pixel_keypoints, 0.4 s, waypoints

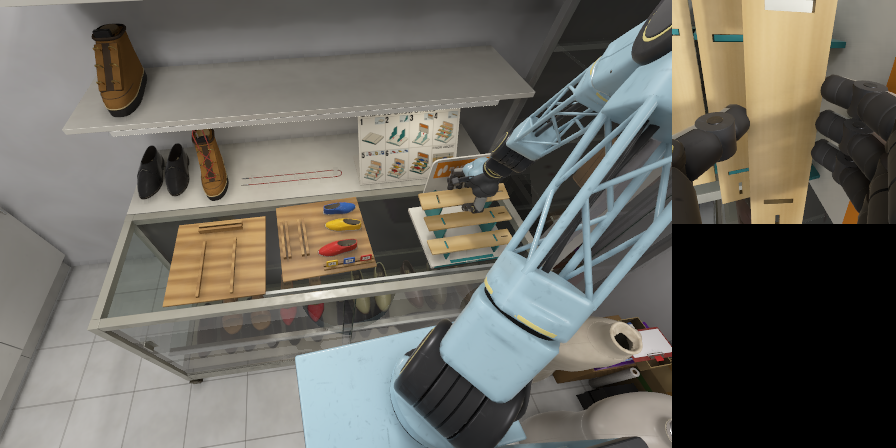R 419 -95 1020, -6 30 95, -16 -94 29, 52, tips 0 -39 176, 30 36 178, 0 36 178, -30 36 178. Base. Head -12 53. Camera 1870, 0 -60 -80

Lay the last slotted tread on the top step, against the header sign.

R641432521627467521622444516t500527492i500486497m500485497r500485497 B500500500
